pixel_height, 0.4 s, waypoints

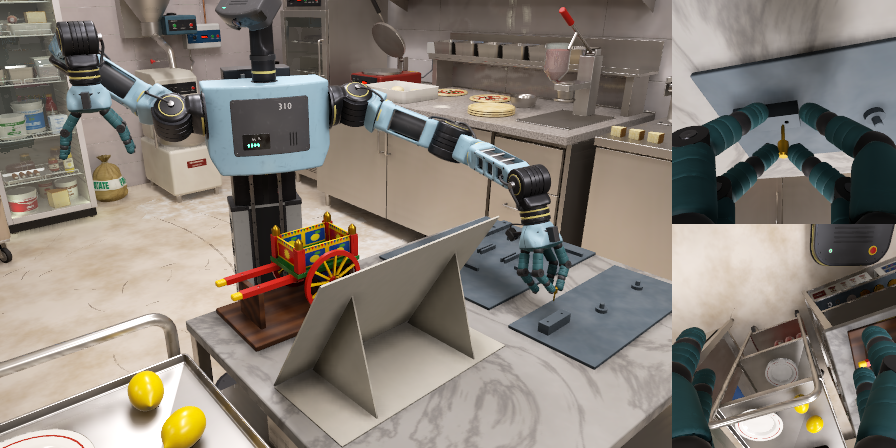R -508 280 1165, 0 100 0, 96 0 28, 112, tips 19 -66 131, 19 66 131, -19 66 131, -19 -66 131. L 434 566 1054, 18 93 -33, 89 -1 46, 22, tips 19 19 131, 19 -19 131, -19 -11 131, -19 10 131. Base. Camera 645, -1 37 93, 100 2 0

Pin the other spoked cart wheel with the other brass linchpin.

R097147365 L533272090500544500501i500500500m500509497r500493497 B500500500
